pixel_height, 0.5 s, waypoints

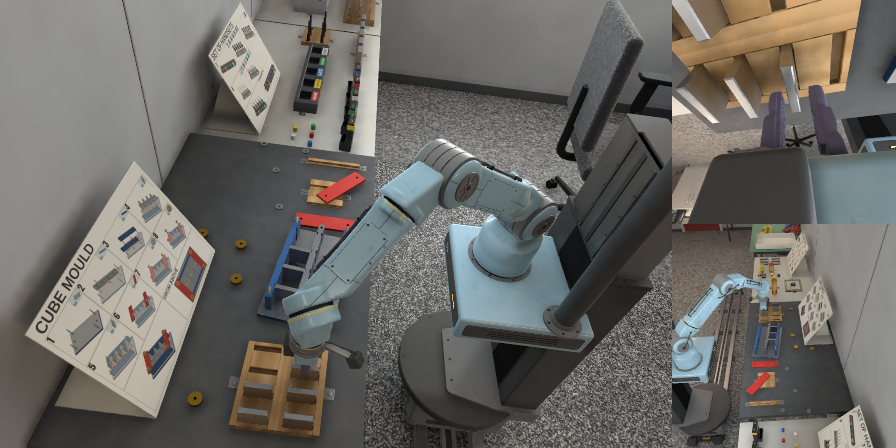R 24 859 447, 0 100 -1, 9 1 100, 22. Base. Camera 928, 7 71 70, 100 -10 0

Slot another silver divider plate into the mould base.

R304370047500502501490 B500500500
